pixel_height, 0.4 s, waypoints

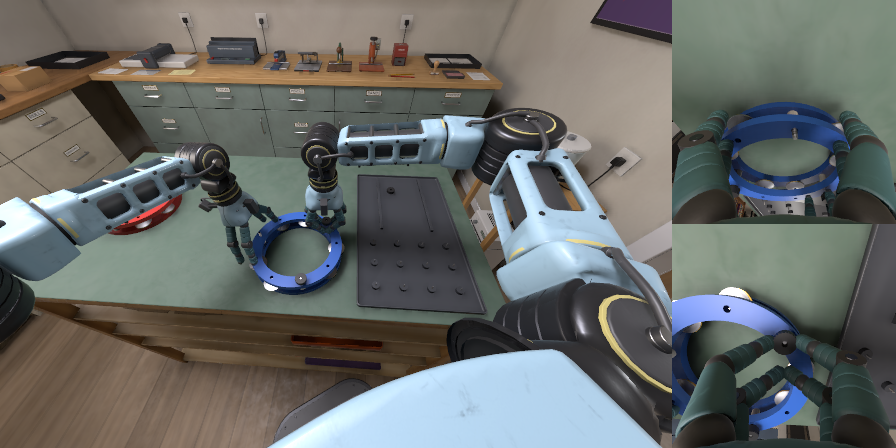R -26 439 378, 0 100 1, 100 0 3, 18, tips 18 -16 130, 19 18 131, -19 6 127, -19 -6 127. L -196 450 345, 21 98 -4, 20 -1 98, 112, tips 19 66 131, 19 -66 131, -19 -67 131, -19 65 131. Base. Head -26 49. Camera 497, 0 76 65, 100 0 0

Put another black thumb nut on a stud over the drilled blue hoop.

R318221057499630501485t500510496i500480491m500495498r500505498 L258239036500499502500m500515505r500490503 B500500500
